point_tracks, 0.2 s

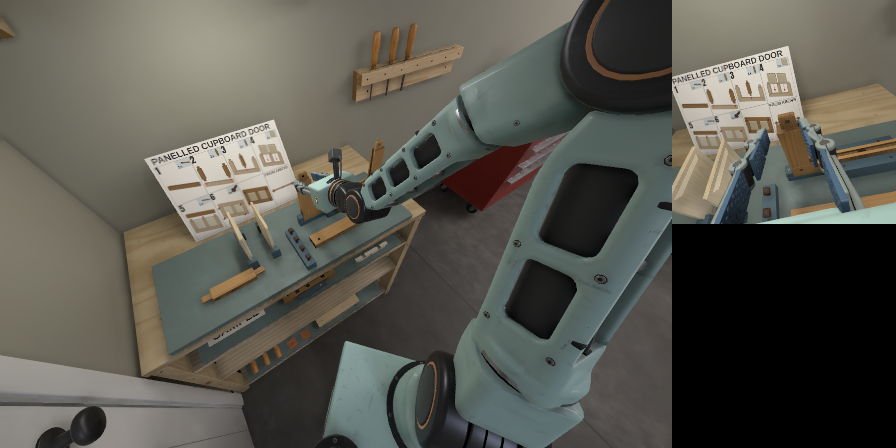R -81 -122 673, -50 -30 81, 82 -46 34, 47. Base. Camera 1525, 0 -62 -79
0: (326.3, 187.6, 0.575)
1: (296.2, 184.7, 0.662)
2: (316.5, 175.4, 0.684)
base: (0.000, 0.000, 0.000)

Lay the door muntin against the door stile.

0: (320.5, 191.8, 0.567)
1: (290.6, 197.9, 0.656)
2: (312.3, 183.7, 0.682)
